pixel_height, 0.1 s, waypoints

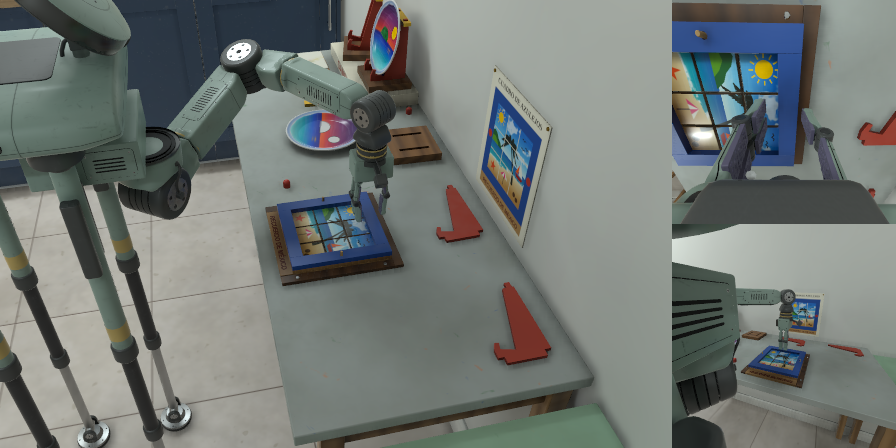R 71 897 1121, 0 100 0, 97 0 23, 46. Base. Camera 959, 0 64 77, 100 0 0

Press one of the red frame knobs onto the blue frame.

R362199073500501500487 B500500500
